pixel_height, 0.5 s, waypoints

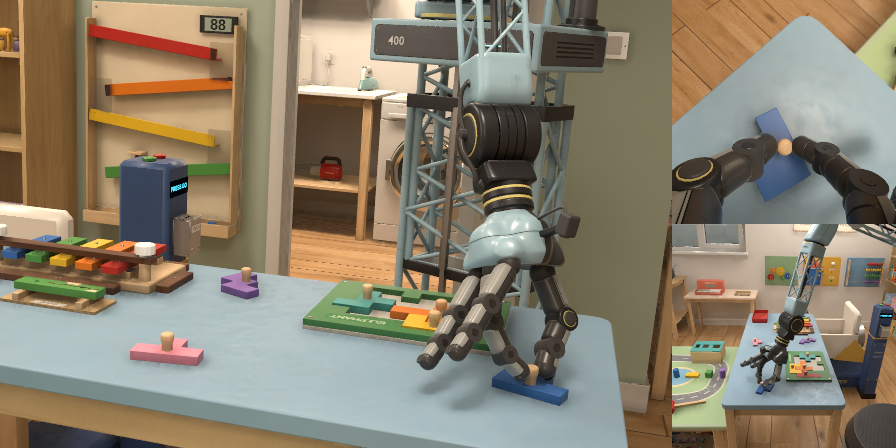R 245 349 931, 13 88 -46, -90 -9 -43, 12, tips 0 -18 176, 30 122 159, 0 17 179, -30 121 161. Camera 388, 1 21 98, 100 -6 0

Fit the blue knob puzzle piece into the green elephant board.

R530337064500501500488t500502498i500491507m500494498r500492506
